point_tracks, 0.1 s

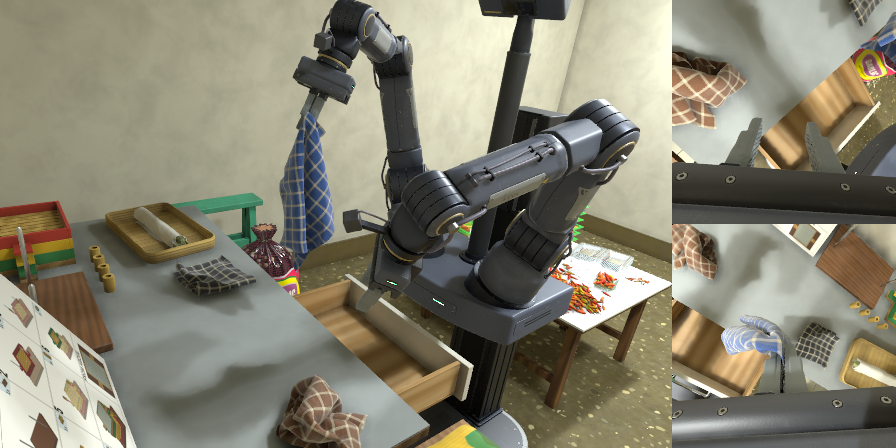R -62 -194 934, -42 90 10, -89 -43 14, 2. L 50 112 786, -36 63 69, 17 -68 71, 45. Base. Camera 1390, 7 -92 -39
0: (328.9, 68.3, 0.923)
1: (308.3, 127.1, 0.933)
2: (298.6, 122.7, 0.936)
10: (398.0, 247.7, 0.704)
11: (367.5, 275.3, 0.810)
12: (362.7, 306.2, 0.763)
base: (0.000, 0.000, 0.000)

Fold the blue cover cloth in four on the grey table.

0: (328.3, 67.5, 0.923)
1: (307.5, 126.2, 0.933)
2: (299.1, 122.5, 0.939)
10: (400.7, 249.3, 0.707)
11: (369.3, 273.0, 0.816)
12: (361.8, 303.5, 0.771)
